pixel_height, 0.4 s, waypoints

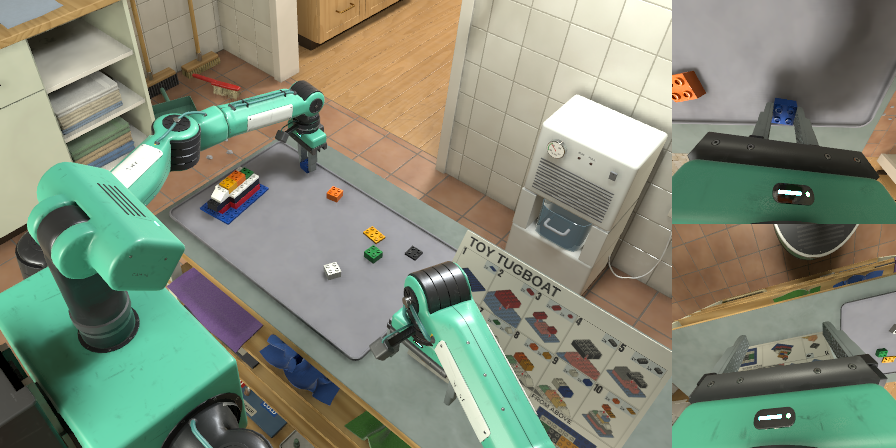R 145 903 540, 0 100 0, -69 0 72, 110. L -66 1133 1318, 0 100 0, -62 0 78, 31. Base. Camera 1158, 1 72 69, 100 -1 0

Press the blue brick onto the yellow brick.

R420371255500500500500 L305158043500499499488 B500500500
